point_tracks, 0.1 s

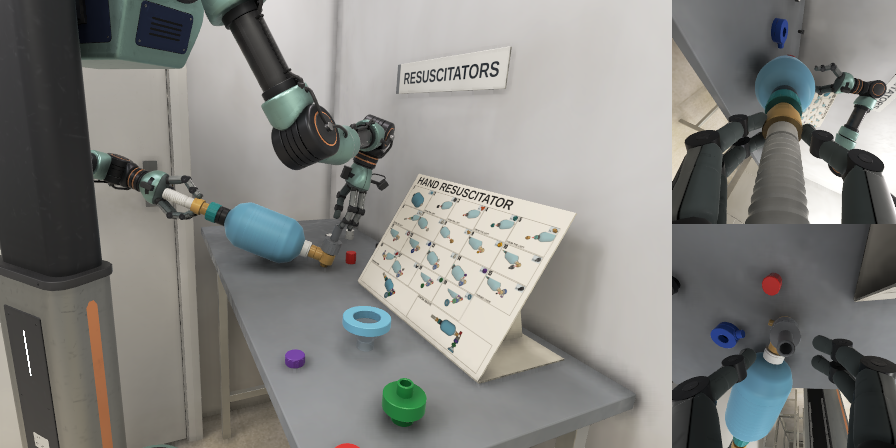R 17 -16 1081, -35 90 25, 31 37 -87, 59, tips 0 -38 145, 12 38 146, -12 37 146. L -373 -53 1095, 91 40 -9, 39 -91 -11, 32, tips 0 25 145, 12 -25 146, -12 -24 145. Base. Camera 396, 4 -97 -25
0: (358.6, 173.8, 1.051)
1: (336.7, 211.7, 1.116)
2: (346.7, 222.6, 1.047)
3: (0.000, -0.038, 0.145)
4: (0.012, 0.038, 0.146)
5: (-0.012, 0.037, 0.146)
10: (152.7, 185.0, 1.106)
11: (196.1, 193.8, 1.092)
12: (189.2, 211.9, 1.098)
13: (0.000, 0.025, 0.145)
14: (0.012, -0.025, 0.146)
15: (-0.012, -0.024, 0.145)
base: (0.000, 0.000, 0.000)

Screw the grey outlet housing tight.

0: (358.8, 172.2, 1.050)
1: (336.8, 210.2, 1.115)
2: (346.8, 221.0, 1.046)
3: (0.000, -0.039, 0.145)
10: (152.5, 184.9, 1.106)
11: (195.0, 196.2, 1.093)
12: (190.1, 209.2, 1.097)
13: (0.000, -0.013, 0.125)
14: (0.012, 0.010, 0.129)
15: (-0.012, 0.009, 0.130)
